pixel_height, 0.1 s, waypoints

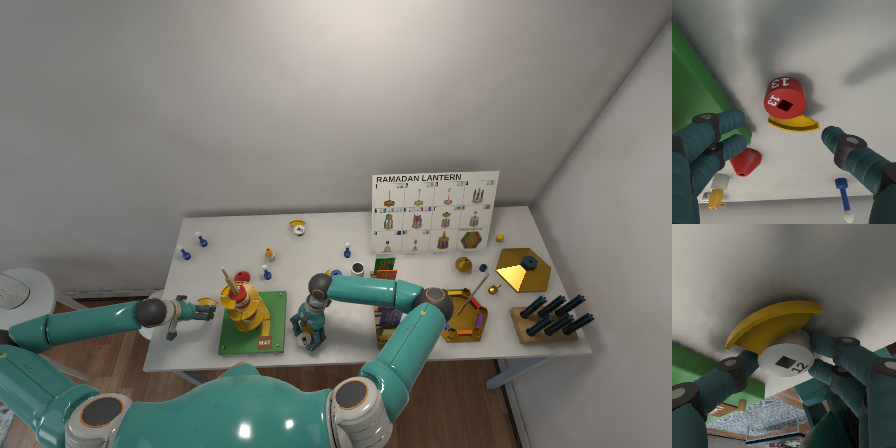R -112 1091 329, -26 91 -33, 78 0 -62, 37, tips 0 -27 145, 12 28 146, -12 27 147. L -445 1047 411, 12 91 41, -96 0 27, 61, tips 0 39 145, 12 -39 146, -12 -38 147. Base. Camera 1112, -1 82 57, 100 1 0

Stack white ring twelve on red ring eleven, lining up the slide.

R303336036500502500484t500522492i500483495m500481494 L198307066500501500499t500500500i500500500m500500500 B500500500
